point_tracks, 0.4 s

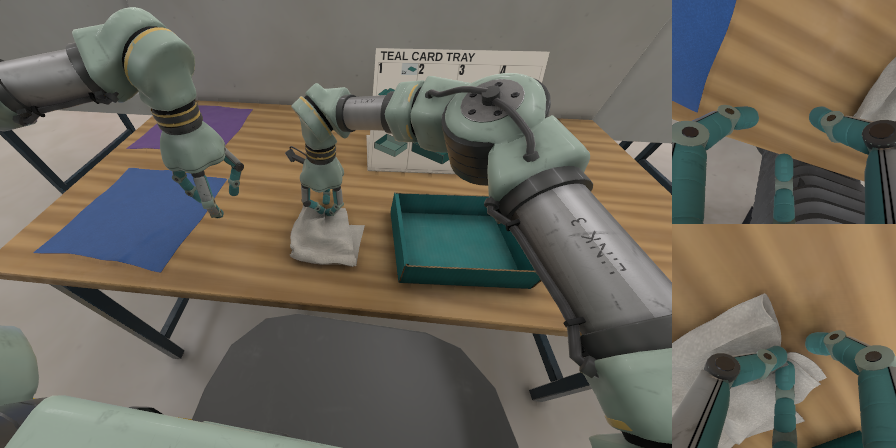R -29 -37 643, 1 65 76, 92 -29 24, 16, tips 0 -6 145, 26 15 146, -10 7 146. L -225 -48 503, 0 66 75, 68 -56 48, 51, tips 0 34 147, 29 -17 147, -29 -17 147. Base. Head 9 49. Camera 1278, 0 -66 -75
0: (320.8, 167.3, 0.552)
1: (316.1, 209.8, 0.639)
2: (329.9, 205.7, 0.647)
3: (0.000, -0.006, 0.145)
4: (0.026, 0.015, 0.146)
5: (-0.010, 0.007, 0.146)
10: (189.8, 141.3, 0.413)
11: (232.1, 188.5, 0.521)
12: (198.6, 207.6, 0.486)
13: (0.000, 0.034, 0.147)
14: (0.029, -0.017, 0.147)
15: (-0.029, -0.017, 0.147)
base: (0.000, 0.000, 0.000)
head: (0.149, 0.849)

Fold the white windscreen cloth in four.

0: (319.7, 157.3, 0.524)
1: (317.9, 202.2, 0.613)
2: (326.4, 199.7, 0.618)
3: (0.000, -0.002, 0.142)
4: (0.027, 0.015, 0.147)
5: (-0.001, 0.001, 0.142)
10: (189.8, 141.3, 0.413)
11: (232.1, 188.5, 0.520)
12: (198.7, 207.6, 0.486)
13: (0.000, 0.033, 0.147)
15: (-0.029, -0.016, 0.147)
head: (0.152, 0.850)
